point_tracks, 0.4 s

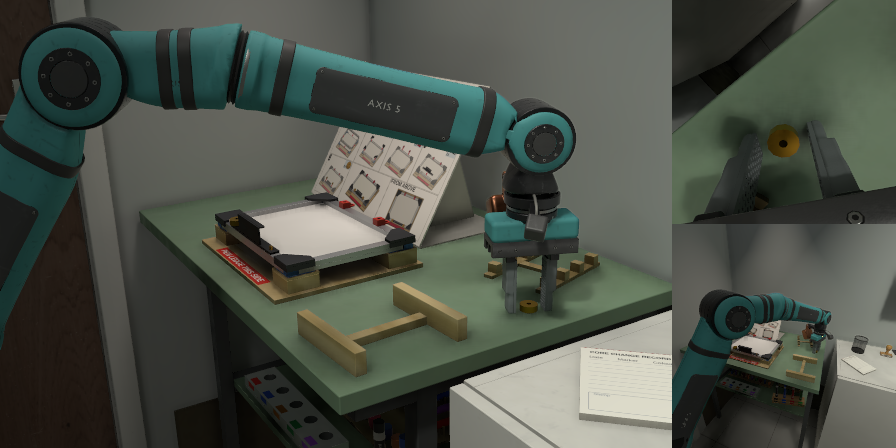R 255 103 1056, 5 95 32, -100 6 -4, 37. Base. Camera 1258, -5 -95 -32
0: (530.3, 214.4, 1.018)
1: (548.6, 298.9, 1.057)
2: (506.2, 301.8, 1.054)
base: (0.000, 0.000, 0.000)

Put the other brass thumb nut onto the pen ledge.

0: (530.5, 214.3, 1.017)
1: (535.1, 299.7, 1.056)
2: (520.2, 300.8, 1.055)
